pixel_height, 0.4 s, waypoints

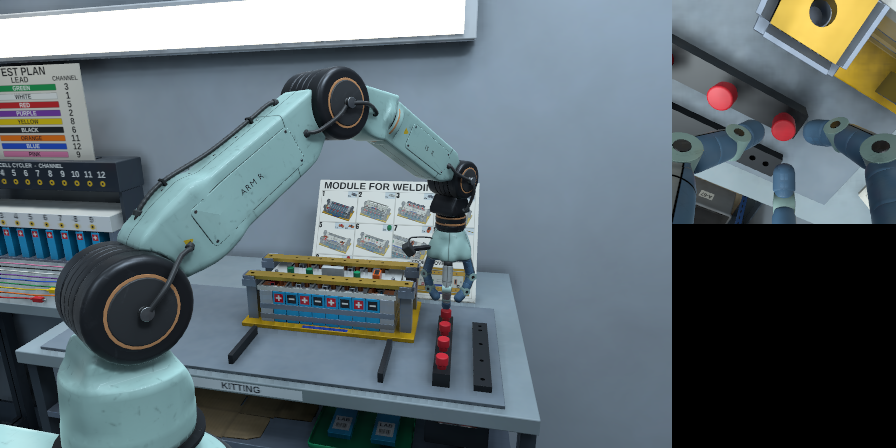R 218 439 927, -1 100 -1, 25 2 97, 34, tips 0 -25 147, 22 13 147, -22 13 147. Base. Camera 526, -1 28 96, 100 3 0

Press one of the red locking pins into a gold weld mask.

R446299080500500499499t500500500i500501500m500500500 B500500500
